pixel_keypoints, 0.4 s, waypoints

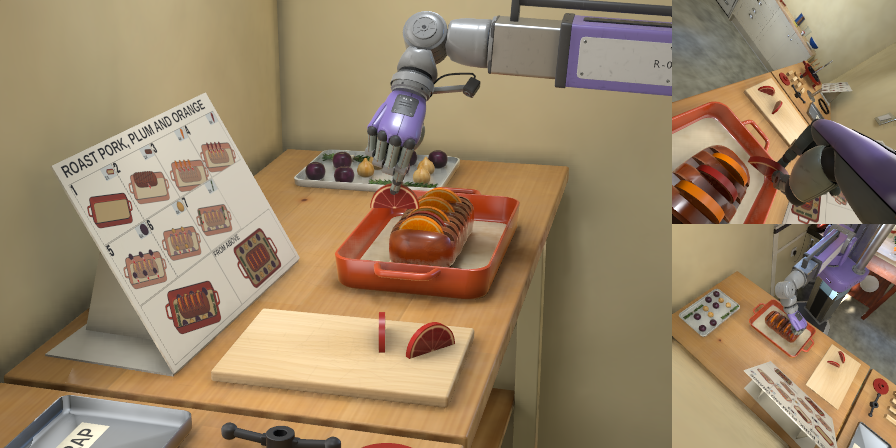R 89 -60 1674, -19 91 37, -23 32 -92, 0, tips 15 40 121, 17 58 121, 7 33 73, -8 29 66, -17 31 58. Base. Camera 648, -2 -94 -33

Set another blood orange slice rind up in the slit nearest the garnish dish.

R621283578606385578603391577t501507497i501493498m500500500r500500498l501500501 B500500500
